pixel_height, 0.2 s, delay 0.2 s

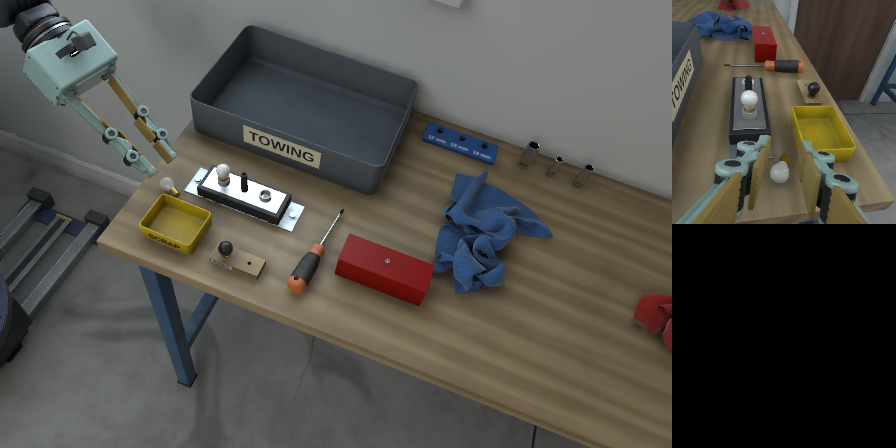R -234 753 647, 68 56 -47, -57 0 -82, 33. Camera 825, 10 81 57, 99 -12 0

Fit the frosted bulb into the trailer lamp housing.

R158168045500502500500
